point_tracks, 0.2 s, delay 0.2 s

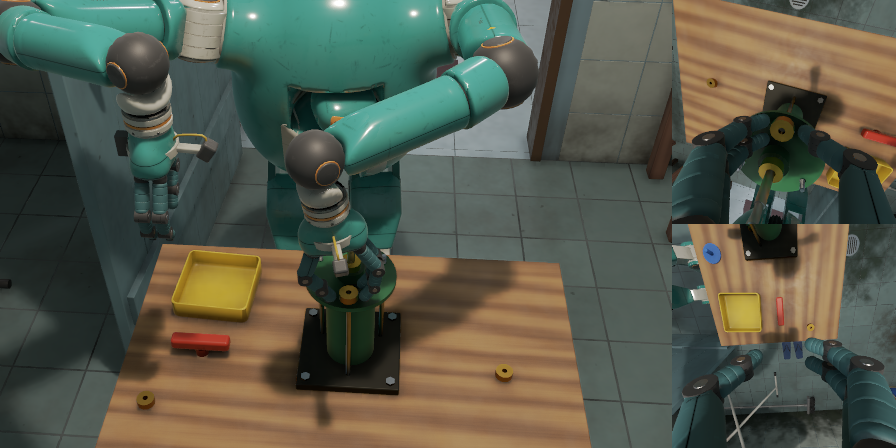R -230 -13 1123, 0 74 67, -9 67 -74, 46, tips 0 -32 146, 12 31 147, -12 31 147. L 14 91 1154, 17 72 68, -98 20 4, 31, tips 0 24 146, 12 -24 146, -12 -24 146. Base. Camera 1049, -1 -74 -67
0: (151.6, 141.9, 1.042)
1: (170.6, 197.8, 1.147)
2: (158.9, 229.9, 1.098)
3: (0.000, -0.032, 0.146)
4: (0.012, 0.031, 0.147)
5: (-0.012, 0.031, 0.147)
10: (330.3, 226.8, 1.073)
11: (327.3, 292.0, 1.155)
12: (363.0, 284.9, 1.153)
13: (0.000, 0.024, 0.146)
14: (0.012, -0.024, 0.146)
15: (-0.012, -0.024, 0.146)
base: (0.000, 0.000, 0.000)

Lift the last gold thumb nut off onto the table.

0: (151.7, 141.9, 1.042)
1: (170.7, 197.8, 1.147)
2: (159.0, 230.0, 1.098)
4: (0.012, 0.032, 0.146)
10: (331.1, 227.6, 1.074)
11: (331.7, 291.9, 1.155)
12: (360.0, 286.1, 1.154)
13: (0.000, 0.019, 0.146)
14: (0.012, -0.019, 0.146)
15: (-0.012, -0.019, 0.146)
